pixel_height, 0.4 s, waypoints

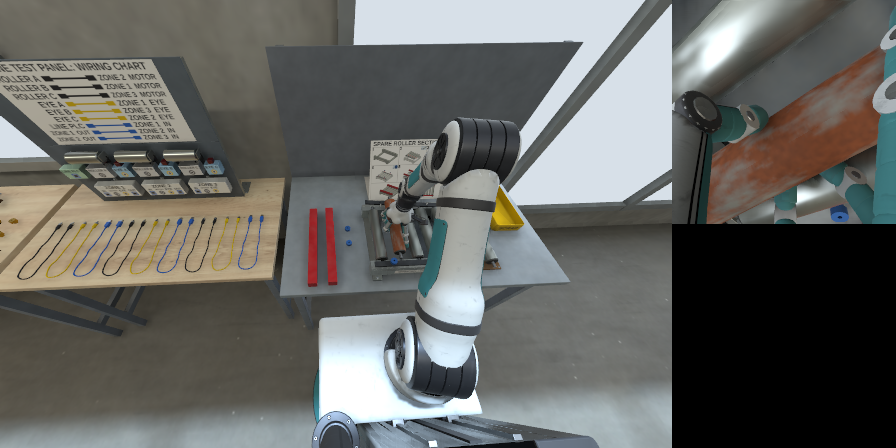R 255 788 583, 0 99 13, -100 0 -5, 49, tips 0 -32 146, 101 -34 139, 18 27 146, -18 27 146, -97 -33 141. Base. Camera 886, 0 80 60, 100 0 0

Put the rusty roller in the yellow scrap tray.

R395217149485500500485t500525487i499502501m492477489r508478490l503503502
